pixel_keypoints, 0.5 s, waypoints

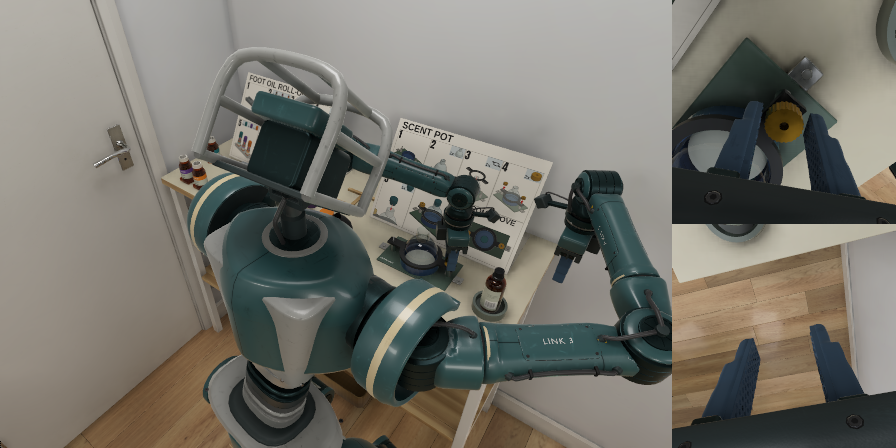R 474 95 938, 2 77 64, 60 -52 61, 40. L 287 91 1126, 3 78 63, -11 63 -77, 33. Base. Camera 855, -2 -77 -64

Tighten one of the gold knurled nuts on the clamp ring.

R743500500720579500728554500 L619497502620561506604545498 B500500500
